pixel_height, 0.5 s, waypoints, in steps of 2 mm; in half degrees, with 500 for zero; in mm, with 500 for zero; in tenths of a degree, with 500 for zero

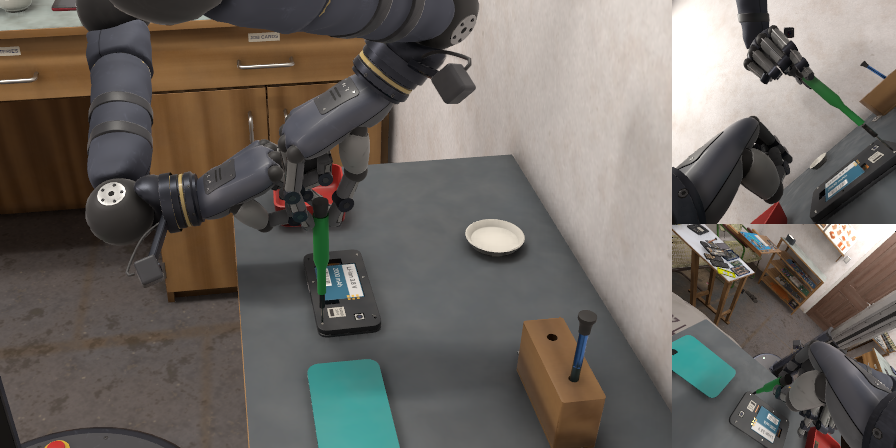R -15 464 710, -2 100 1, -97 -2 -24, 1, tips 16 37 124, 16 62 125, 7 45 63, -10 43 56, -22 42 51. L -18 528 823, 85 49 20, -51 86 5, 0, tips 21 -44 81, 17 -48 124, 6 -44 74, -10 -40 66, -23 -38 60. Base. Camera 1489, 0 56 83, 100 1 0

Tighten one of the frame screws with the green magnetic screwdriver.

R323214512500500500499t503519493i503482493m500500500r500499500l501499501 L322207480t500500500i500500501m500500501r500500500l500500500 B500500500
